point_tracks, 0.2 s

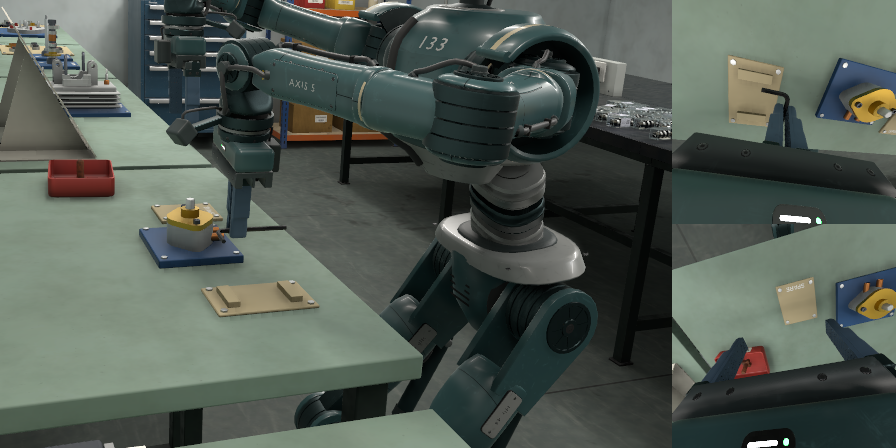R -250 -185 1430, -5 97 24, 38 24 -89, 110. L -127 2 1114, -11 91 39, -37 -40 84, 5. Base. Camera 417, 7 -96 -29
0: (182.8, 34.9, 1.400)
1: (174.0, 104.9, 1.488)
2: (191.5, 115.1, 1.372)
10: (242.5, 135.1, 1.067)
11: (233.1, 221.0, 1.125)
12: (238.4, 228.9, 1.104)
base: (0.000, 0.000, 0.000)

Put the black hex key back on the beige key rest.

0: (181.0, 35.0, 1.405)
1: (171.3, 102.7, 1.496)
2: (188.4, 116.3, 1.381)
10: (245.2, 158.6, 1.063)
11: (239.2, 249.0, 1.107)
12: (243.7, 254.3, 1.090)
base: (0.000, 0.000, 0.001)
